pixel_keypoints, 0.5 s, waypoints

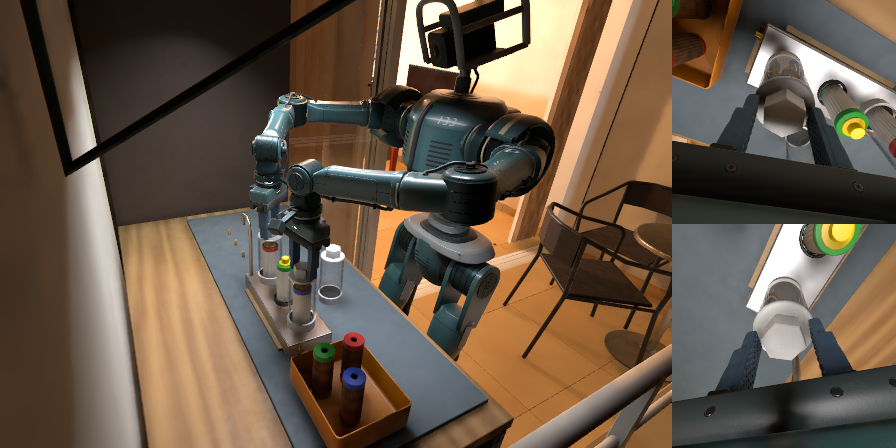R -168 13 1005, -5 90 44, -31 40 -86, 49. L -71 96 852, -6 89 44, -66 -37 65, 49. Base. Camera 671, 7 -89 -44

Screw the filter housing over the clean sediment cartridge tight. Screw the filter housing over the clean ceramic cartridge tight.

R433439500426499492441512508 L468490499450566464482562536 B500500500
